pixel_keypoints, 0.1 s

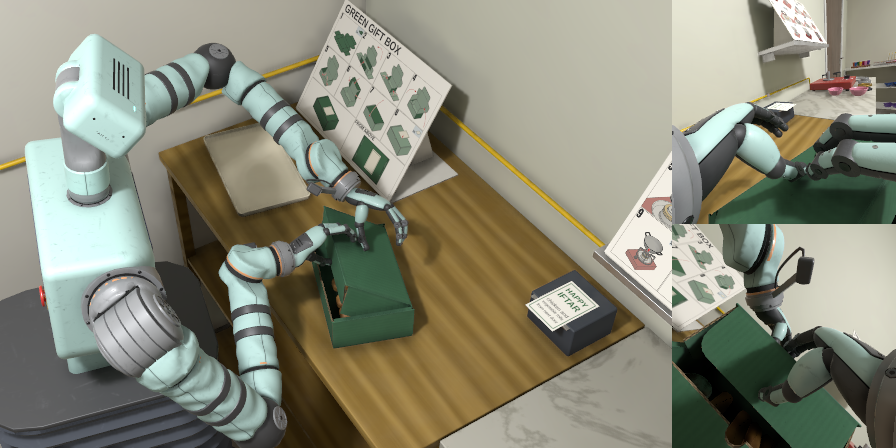R 5 46 1745, 66 26 70, 60 -75 -29, 54, tips 13 6 104, 18 72 105, 3 72 106. L 88 36 1753, 18 98 3, -95 17 25, 51, tips 13 -8 104, 17 -72 105, 4 -72 105. Base. Camera 1372, -2 -73 -69

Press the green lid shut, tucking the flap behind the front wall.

R456518504489561504509521505t500500500i500500500m500500499 L529439502522536503561525501t500504500m500500500 B500500500
